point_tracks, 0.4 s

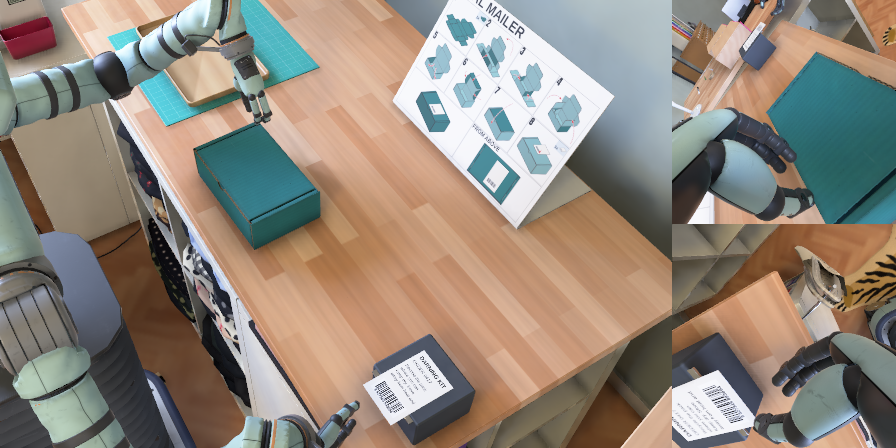R 21 279 1086, 67 -43 61, -18 70 69, 28, tips 13 19 104, 18 60 105, 3 60 105. L -156 -211 1423, 4 61 79, -55 -65 52, 27, tips 13 -20 105, 18 -59 105, 3 -59 105. Base. Camera 1108, 0 -63 -78
0: (291.1, 466.2, 1.013)
1: (352.5, 405.9, 1.069)
2: (346.2, 423.2, 1.103)
3: (0.013, 0.019, 0.104)
4: (0.018, 0.060, 0.105)
5: (0.003, 0.060, 0.105)
10: (244.4, 63.3, 1.328)
11: (247.1, 105.3, 1.435)
12: (259.2, 119.2, 1.411)
13: (0.013, -0.020, 0.105)
14: (0.018, -0.059, 0.105)
15: (0.003, -0.059, 0.105)
base: (0.000, 0.000, 0.000)

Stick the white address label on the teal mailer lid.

0: (315.5, 456.6, 1.032)
1: (373.9, 399.9, 1.092)
2: (368.5, 413.2, 1.118)
3: (0.013, 0.026, 0.104)
4: (0.018, 0.055, 0.105)
5: (0.003, 0.056, 0.105)
10: (244.7, 63.3, 1.328)
11: (247.3, 105.2, 1.436)
12: (259.4, 119.3, 1.411)
13: (0.012, -0.020, 0.105)
